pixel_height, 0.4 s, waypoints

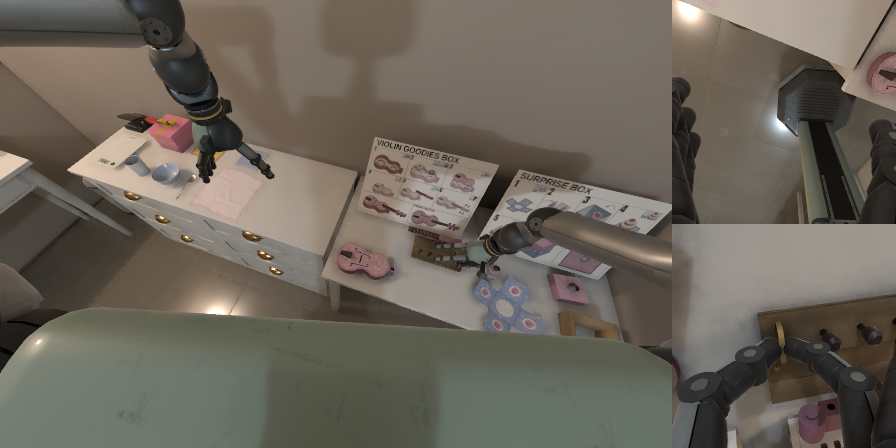R 446 764 291, -16 99 6, -93 -17 33, 0, tips 0 -11 144, 23 90 139, 0 6 146, -23 95 136. L -238 404 386, 0 100 0, 100 0 -6, 126, tips 0 76 145, 23 -74 147, 0 -74 147, -23 -74 147. Base. Camera 797, 0 86 51, 100 0 0

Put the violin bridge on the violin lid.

R460261039t500508497i500497501m500488495r500494504 L237171394 B500500500
